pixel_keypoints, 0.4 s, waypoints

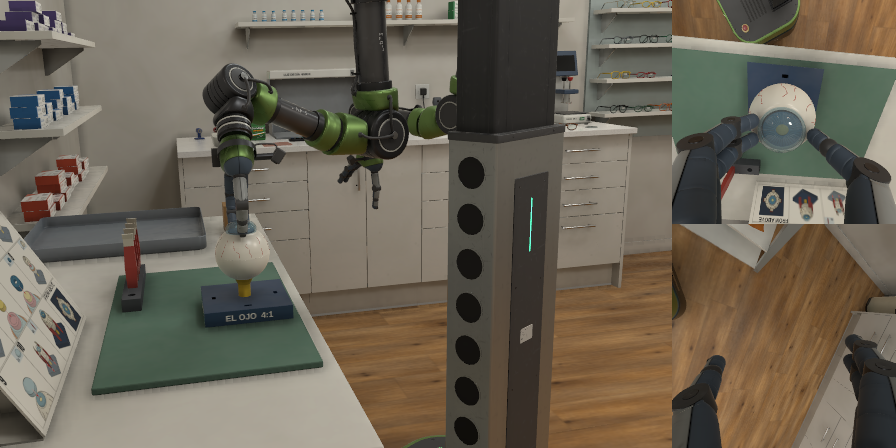R 70 -99 2079, -27 82 51, -63 -55 55, 126, tips 0 -75 146, 12 74 147, -12 74 147. L -167 -2 1207, 2 97 23, 22 22 -95, 52, tips 0 34 145, 12 -35 147, -12 -35 147. Base. Camera 448, -2 -97 -23

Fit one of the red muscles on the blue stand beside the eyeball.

R534398500i500500500m500500500 L398383500404492498400478502t500502500i500499500m500500500 B500500500
